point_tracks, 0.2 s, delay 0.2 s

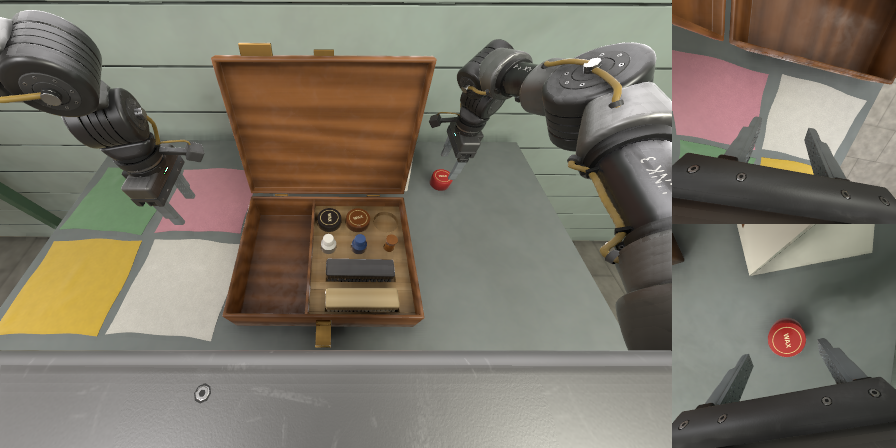R 338 -180 758, 0 54 84, 1 -84 54, 87. L -324 -37 536, 0 54 84, -1 84 -54, 58. Base. Head 0 57. Camera 634, 0 -54 -84
0: (465.6, 128.6, 0.657)
1: (452.4, 176.1, 0.729)
2: (444.1, 150.6, 0.786)
10: (146.4, 163.6, 0.435)
11: (175.4, 220.9, 0.515)
12: (187.8, 191.1, 0.557)
base: (0.000, 0.000, 0.000)
head: (0.001, 0.999)

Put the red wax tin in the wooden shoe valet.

0: (460.9, 138.9, 0.684)
1: (448.6, 183.7, 0.757)
2: (440.9, 158.5, 0.814)
10: (145.8, 163.9, 0.433)
11: (175.0, 221.4, 0.513)
12: (187.4, 191.4, 0.556)
